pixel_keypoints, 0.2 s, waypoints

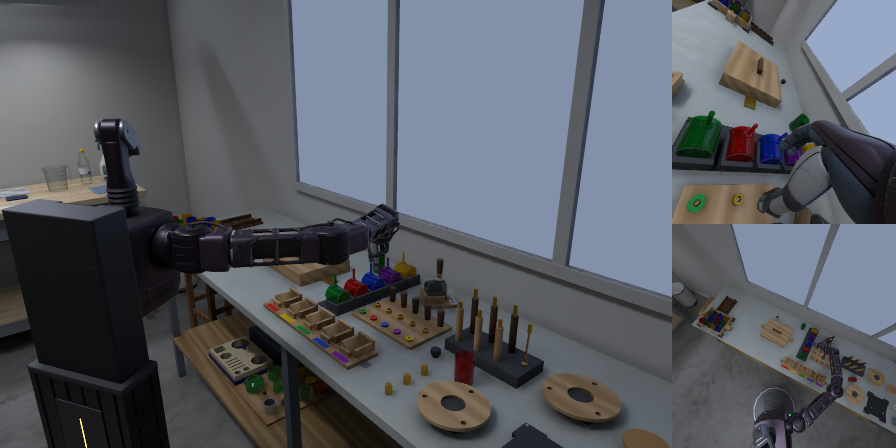R 119 121 1487, 2 95 31, -8 -31 95, 59, tips 13 3 105, 20 75 106, 6 75 105, -8 34 56, -18 33 50. Base. Camera 732, -2 -95 -31

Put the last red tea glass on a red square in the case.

R538502500540564503536551497t500500500i500500500m500501500r500500499l500500500 B462454473
